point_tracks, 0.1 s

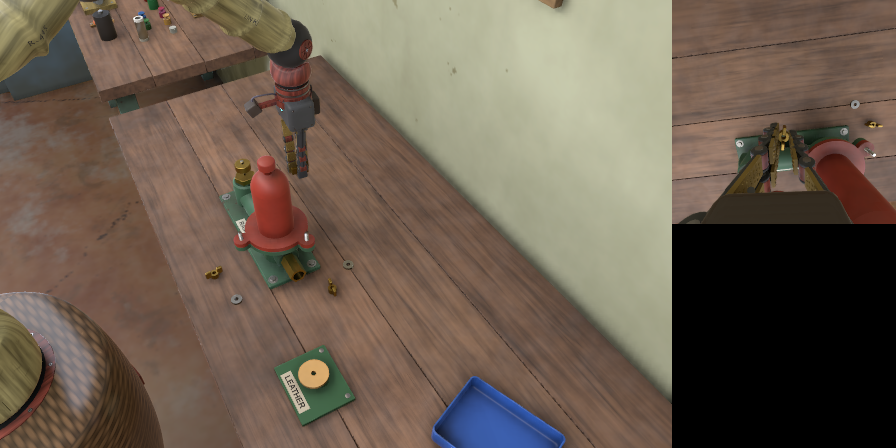R -76 -121 1180, 3 70 72, 39 65 -65, 14. Camera 902, -3 -69 -72
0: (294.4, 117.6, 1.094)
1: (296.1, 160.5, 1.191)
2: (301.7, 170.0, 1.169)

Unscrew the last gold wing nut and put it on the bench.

0: (300.7, 135.7, 1.137)
1: (302.3, 176.4, 1.232)
2: (307.5, 183.8, 1.215)
